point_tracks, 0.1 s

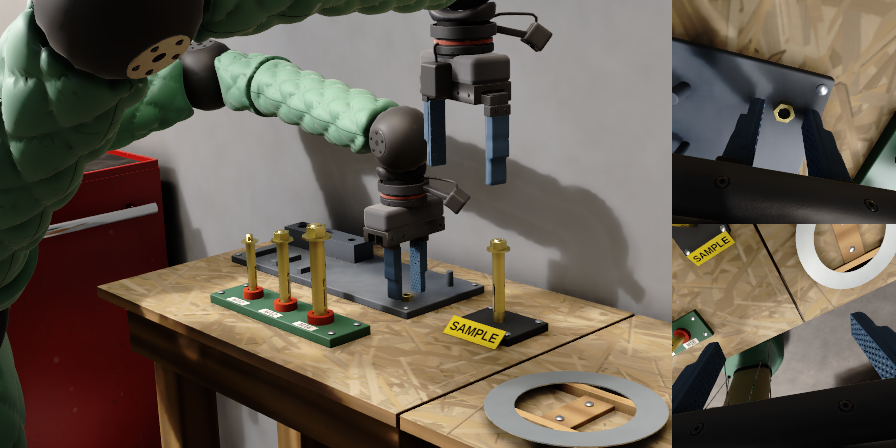R 141 -66 1223, 4 97 26, 44 21 -87, 110. L 98 87 1551, 5 96 26, -75 21 -63, 34. Camera 506, -5 -97 -26
0: (462.6, 52.0, 1.192)
1: (433.5, 153.0, 1.280)
2: (497.6, 172.8, 1.166)
10: (403.0, 201.5, 1.520)
11: (391.5, 290.2, 1.534)
12: (419.3, 280.8, 1.568)

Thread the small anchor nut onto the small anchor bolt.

0: (462.5, 52.0, 1.192)
1: (433.3, 152.9, 1.280)
2: (497.5, 172.8, 1.166)
10: (403.4, 205.4, 1.521)
11: (391.8, 294.0, 1.536)
12: (419.6, 284.6, 1.570)
